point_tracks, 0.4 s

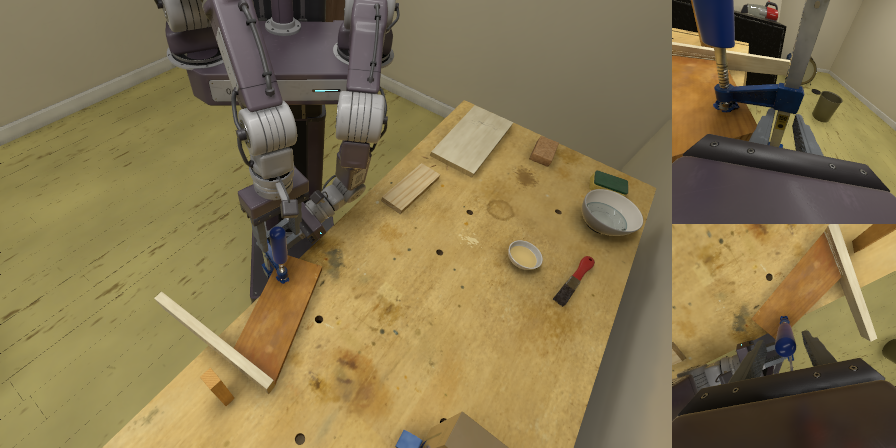R -113 23 709, -7 60 80, -79 46 -41, 62. L -172 63 885, -79 61 -10, -58 -67 46, 32. Camera 776, 6 -60 -80
0: (273.7, 194.2, 0.614)
1: (295.1, 225.2, 0.726)
2: (259.8, 244.6, 0.692)
10: (304.0, 218.8, 0.897)
11: (260.3, 240.9, 0.897)
12: (270.6, 255.9, 0.873)

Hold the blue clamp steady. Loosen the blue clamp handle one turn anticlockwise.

0: (272.4, 194.8, 0.613)
1: (285.9, 230.3, 0.717)
2: (268.1, 240.2, 0.700)
10: (304.0, 220.1, 0.895)
11: (263.3, 246.8, 0.889)
12: (267.2, 252.5, 0.879)
